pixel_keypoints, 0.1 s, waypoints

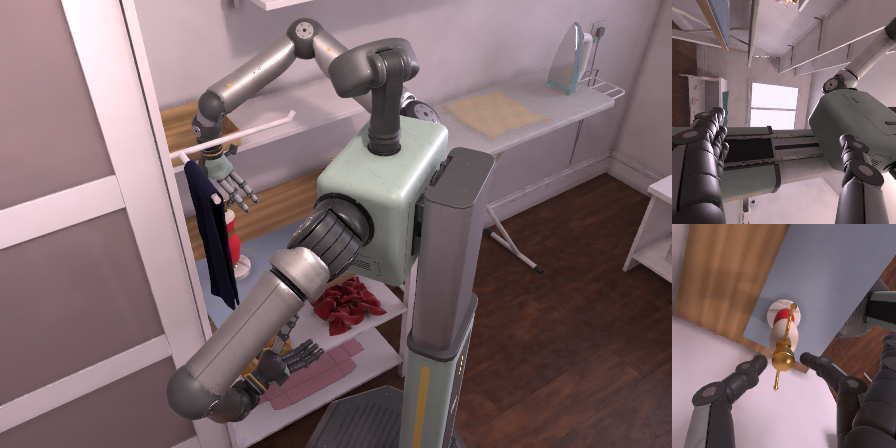R -324 -71 1637, 2 77 64, 90 26 -35, 37, tips 0 -29 145, 23 102 129, 0 26 147, -23 102 129. L -80 276 1460, 68 -66 31, -30 -64 -71, 126, tips 0 76 145, 23 -74 147, 0 -74 147, -23 -74 147. Base. Camera 2004, -2 -77 -63

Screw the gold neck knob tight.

R378407500373460496396461504t500500500i500500500m500500500r500500500 L433716500457640500477684500t500500500 B500500500
